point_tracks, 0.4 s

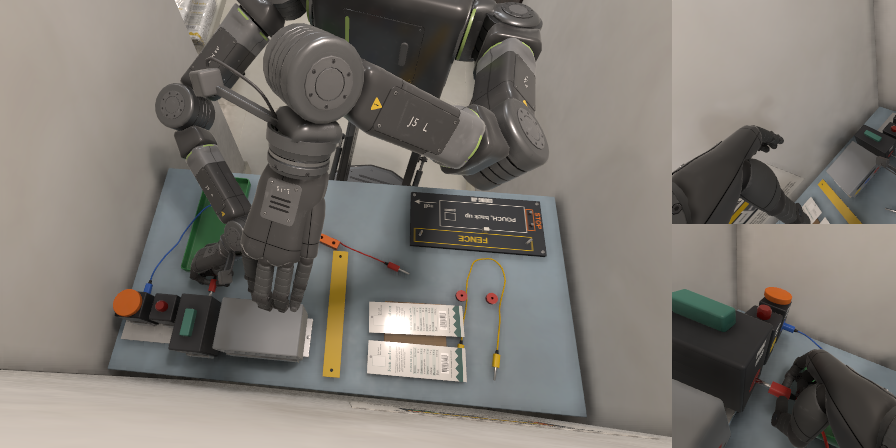R -300 149 949, -3 68 73, -99 -12 6, 3, tips 18 33 106, 19 58 108, 6 45 62, -10 43 56, -22 42 51. L -67 34 470, 1 40 92, 34 -87 37, 96, tips 15 12 123, 21 -106 124, 4 -106 125, -13 -107 122, -28 -104 102. Base. Camera 971, -1 -39 -92
0: (203.0, 253.1, 0.861)
1: (218.1, 283.8, 0.948)
2: (209.1, 282.7, 0.950)
3: (0.018, 0.033, 0.106)
4: (0.019, 0.058, 0.108)
5: (0.006, 0.045, 0.062)
6: (-0.010, 0.043, 0.056)
7: (-0.022, 0.042, 0.051)
10: (261.6, 208.7, 0.360)
11: (297.6, 210.5, 0.491)
12: (260.7, 295.3, 0.448)
13: (0.015, 0.012, 0.123)
14: (0.021, -0.106, 0.124)
15: (0.004, -0.106, 0.125)
16: (-0.013, -0.107, 0.122)
17: (-0.028, -0.104, 0.102)
base: (0.000, 0.000, 0.000)

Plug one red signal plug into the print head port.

0: (202.6, 257.8, 0.856)
1: (216.9, 288.2, 0.943)
2: (208.9, 287.0, 0.945)
3: (0.022, 0.057, 0.091)
4: (0.024, 0.034, 0.089)
5: (0.006, 0.045, 0.063)
6: (-0.011, 0.043, 0.056)
7: (-0.021, 0.042, 0.051)
10: (261.4, 209.1, 0.360)
11: (297.4, 210.7, 0.491)
12: (260.6, 295.6, 0.448)
